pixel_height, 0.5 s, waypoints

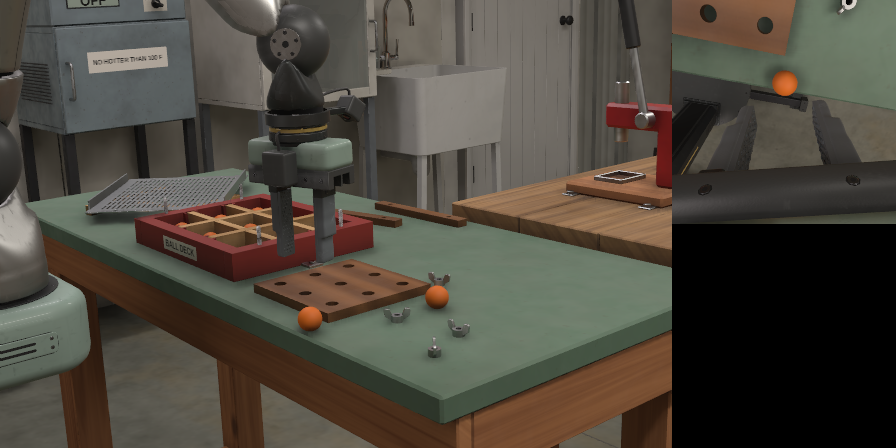R -47 272 1001, 0 100 0, 80 0 -60, 44. Base. Camera 369, -1 24 97, 100 5 0

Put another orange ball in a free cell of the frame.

R309314018500500500500 B500500500
